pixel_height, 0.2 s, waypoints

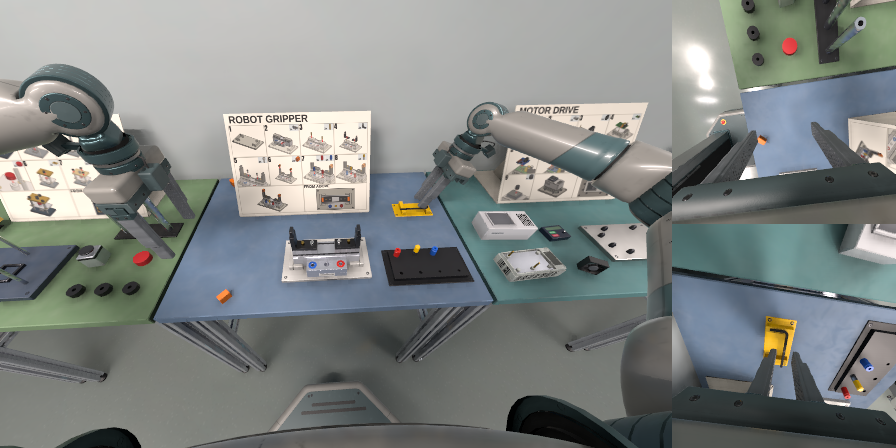R 266 466 527, -34 94 -3, 6 -1 -100, 28. L -339 365 310, 0 100 0, -5 0 100, 99. Base. Camera 523, 0 74 67, 100 0 0

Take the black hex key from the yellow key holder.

R419201050 L176231158 B500500500
